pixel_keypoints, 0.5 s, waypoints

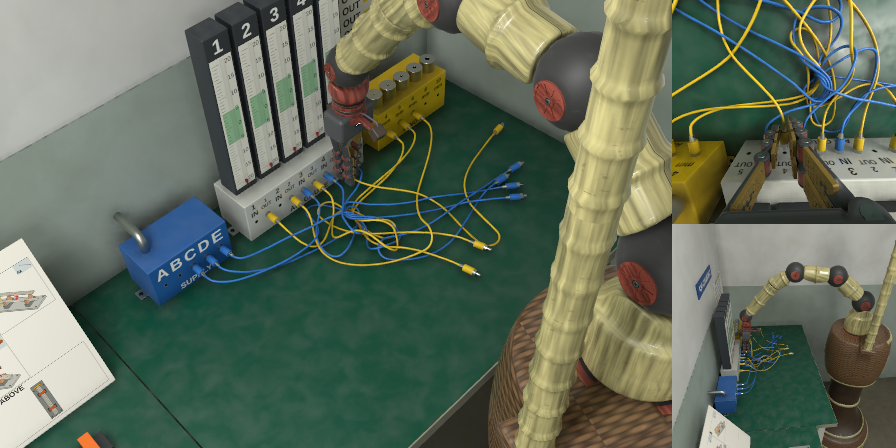R 28 -109 1619, 2 64 77, -71 55 -43, 12. Base. Camera 1186, -6 -67 -74

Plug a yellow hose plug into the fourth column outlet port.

R505350505510409503503416507 B500500500
